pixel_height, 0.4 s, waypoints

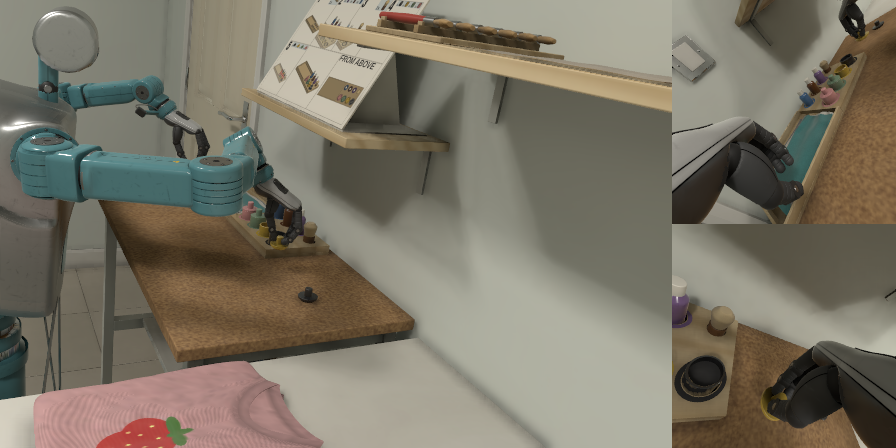R -56 488 1318, -1 100 0, 99 1 -11, 7, tips 15 35 124, 21 56 125, 4 58 125. L -354 440 1732, 18 98 0, -98 18 3, 23, tips 15 -28 124, 21 -65 125, 4 -66 125. Base. Camera 563, 5 32 95, 99 -15 0

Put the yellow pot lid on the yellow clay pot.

R275217086500500500493t501511497i499493497m501496498 L190157122500500500499t500500500i500500500m500499500 B500500500
